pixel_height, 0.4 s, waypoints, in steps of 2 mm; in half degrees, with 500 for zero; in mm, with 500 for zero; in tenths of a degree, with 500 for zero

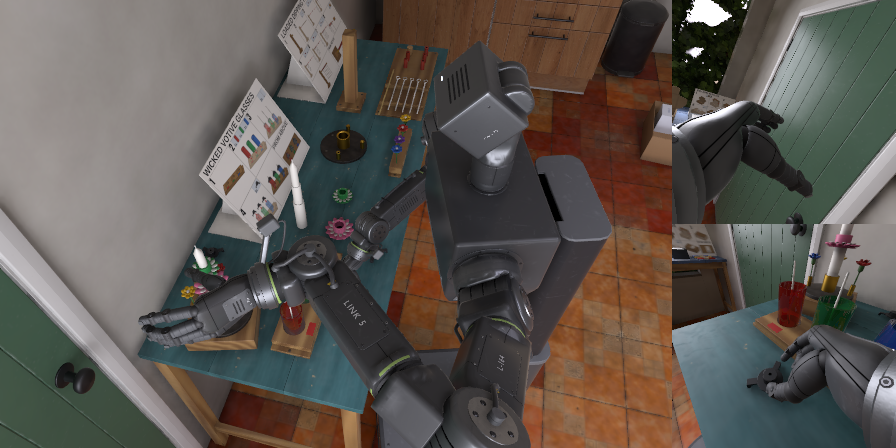R -30 1221 712, 12 81 -57, -98 0 -22, 22, tips 13 16 104, 13 64 105, 5 37 62, -8 34 55, -18 33 50. L -255 616 369, -92 26 30, 36 21 91, 81, tips 13 10 103, 18 -89 104, 3 -89 105, -11 -90 102, -24 -88 86. Base. Camera 2066, -4 78 62, 100 5 0

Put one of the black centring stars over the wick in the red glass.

R346306412500500500499t500500500i500499500m500500500r500500500l500500500 L169297724500500500500 B500500500
